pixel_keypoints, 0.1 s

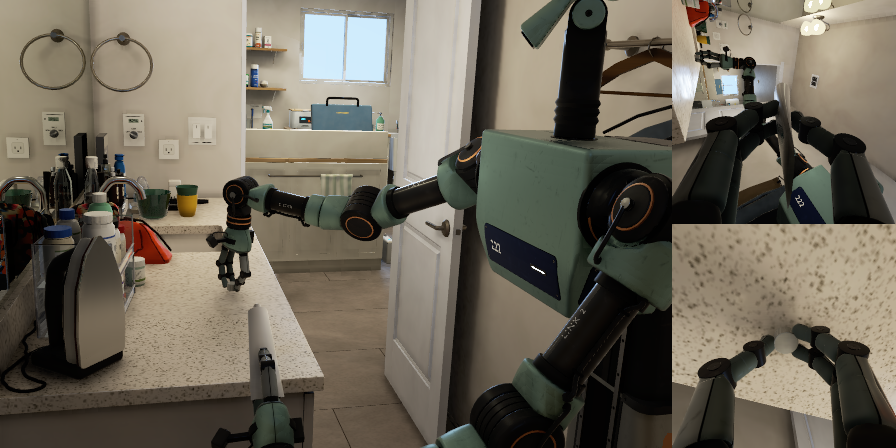R -256 146 1646, -13 95 27, -68 -28 68, 15, tips 0 -17 146, 12 17 147, -12 15 146. L -108 208 992, -18 -68 71, 9 -73 -68, 6, tips 0 12 145, 12 -10 147, -12 -10 146. Camera 551, 4 -97 -22

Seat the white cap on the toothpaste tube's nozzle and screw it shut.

R399504482396577481391573475t500513495i500488496m500491497 L436813500428698501428710498t500469480i500528484m500526486
